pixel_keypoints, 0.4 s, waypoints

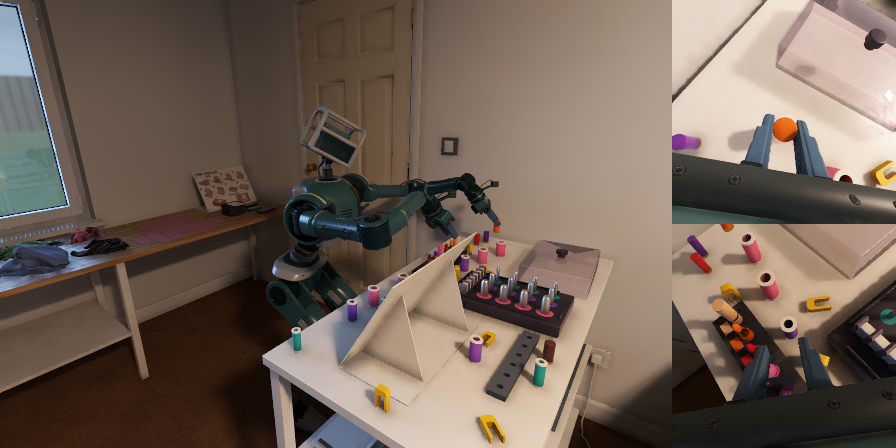R 416 34 1335, 61 65 45, 37 27 -89, 33. L 661 -8 1510, 63 78 1, -36 30 -88, 23. Base. Camera 603, -3 -95 -30

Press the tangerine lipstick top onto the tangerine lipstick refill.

R588491397600522403611530400 L612455473629493467631489458
